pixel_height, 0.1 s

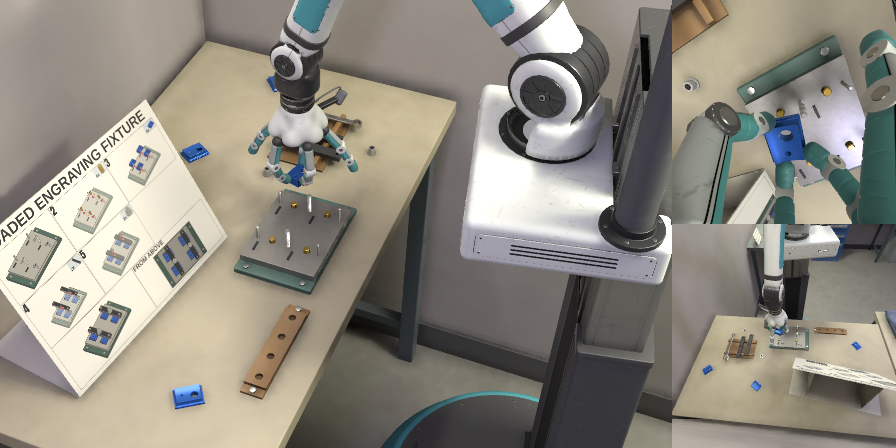R -57 1247 1420, 0 100 0, -24 0 -97, 38, tips 0 -26 147, 94 -31 143, 16 21 146, -16 24 147, -96 -31 142. Base. Camera 1364, 1 70 72, 100 -1 0

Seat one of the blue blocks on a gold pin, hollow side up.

R289175109500475501485t500506498i501500500m497498498r505493497l502501501 B500500500
